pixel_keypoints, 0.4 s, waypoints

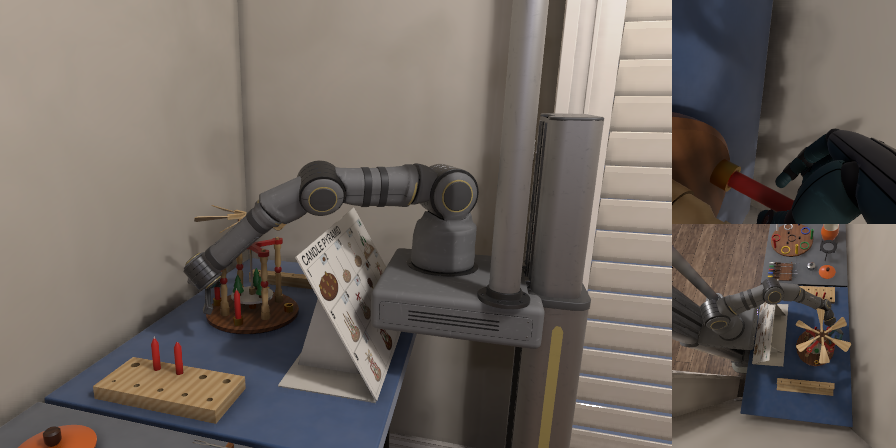R -308 153 1260, 38 29 88, -90 -12 43, 14, tips 11 21 104, 12 58 105, 6 37 56. Base. Camera 537, 0 -97 -25

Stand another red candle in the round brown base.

R320582366358597385342593383t502499501i500500500m500499506 B500500500
